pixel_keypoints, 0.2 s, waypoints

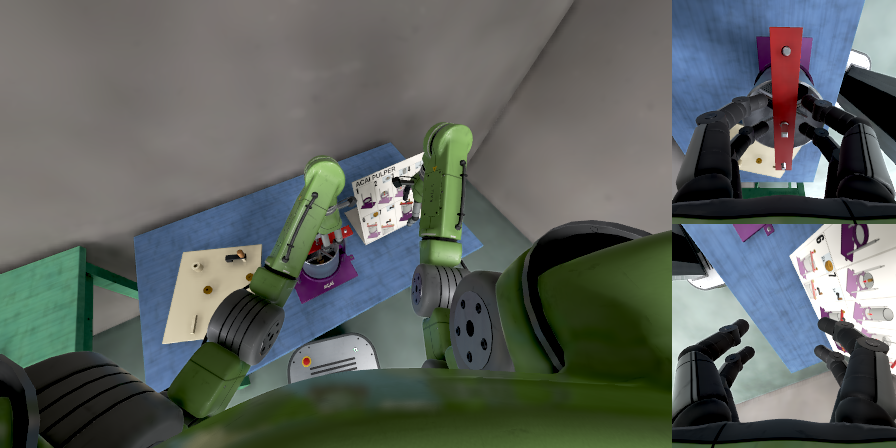R 236 -44 724, 0 51 86, 2 -86 51, 76, tips 18 -46 146, 18 46 146, -18 46 146, -18 -46 147. L -31 36 705, -2 52 85, 44 77 -46, 36, tips 19 26 146, 18 -26 146, -18 -26 146, -18 27 146. Base. Camera 899, 0 -51 -86

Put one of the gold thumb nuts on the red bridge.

R589439500579499497574456503t500500500i500500500m500501500r500500500 L483473477489522477480497484t500502501i500498501m500499501r500501501 B500500500
